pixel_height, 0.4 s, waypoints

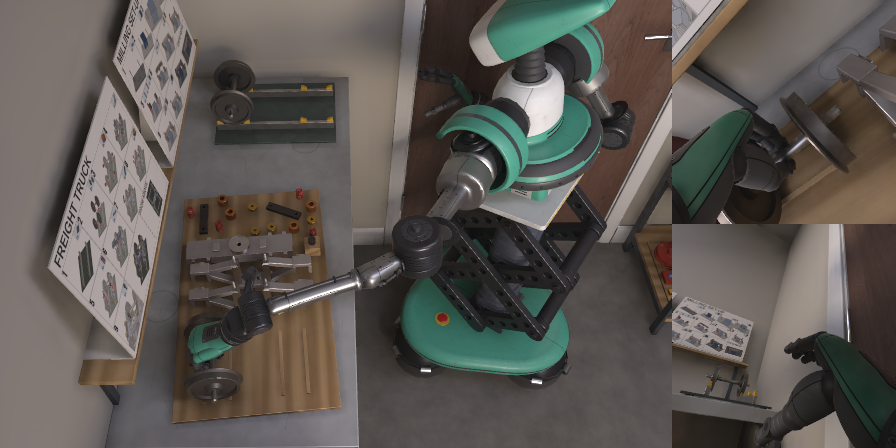R 244 1264 1420, -98 15 -14, -18 -95 24, 96, tips 15 -12 123, 21 106 124, 4 106 125, -13 107 122, -28 104 102. L -256 1238 611, 0 100 -1, 100 0 0, 0, tips 16 -41 123, 19 -57 124, 5 -54 125, -12 -56 122, -28 -54 109. Base. Camera 1299, -1 79 61, 100 1 0

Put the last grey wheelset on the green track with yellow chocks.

R425094036499500501500t500500500i500500500m500500500r500500500l500500500 L211337117501500500500t503469483i500518492m500508496r501505498l501501500 B500500499
